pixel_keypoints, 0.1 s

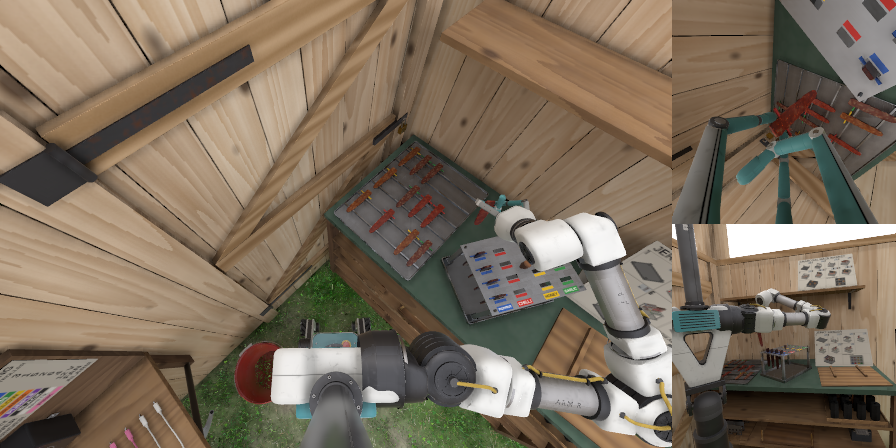R 435 -46 808, 15 -30 94, -83 47 28, 45, tips 0 -20 200, -38 -22 122, -19 11 200. Base. Camera 1032, -1 -42 -91

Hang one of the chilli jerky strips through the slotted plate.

R694522444677487454658507451t500502499i500500500m503497499 B500500500
